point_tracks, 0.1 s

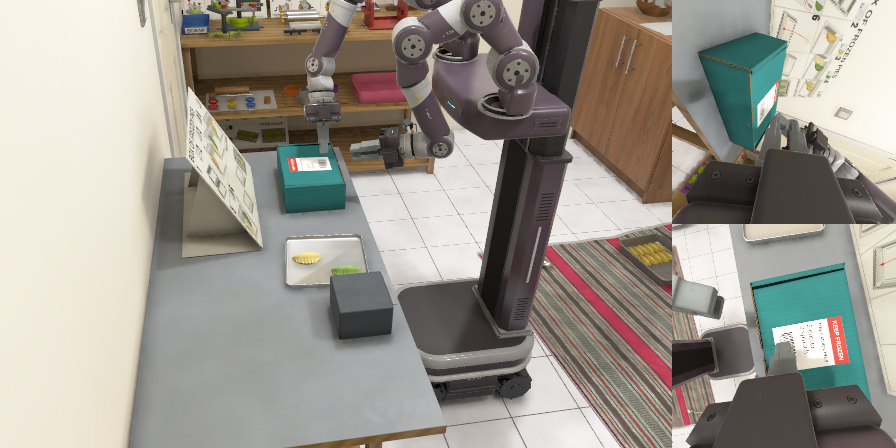R -33 -205 1688, 4 99 12, -99 6 -14, 0. L 53 -190 1622, -95 7 29, -23 -79 -57, 13. Base. Camera 888, 1 -83 -56
0: (320.9, 103.6, 1.673)
1: (326.5, 147.9, 1.690)
2: (319.3, 148.2, 1.687)
10: (399.9, 145.9, 1.587)
11: (353.6, 145.4, 1.612)
12: (356.4, 156.2, 1.631)
base: (0.000, 0.000, 0.000)

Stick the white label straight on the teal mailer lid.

0: (320.8, 97.3, 1.663)
1: (326.6, 141.9, 1.679)
2: (319.3, 142.2, 1.677)
10: (399.9, 145.9, 1.587)
11: (353.7, 145.5, 1.612)
12: (356.4, 156.2, 1.631)
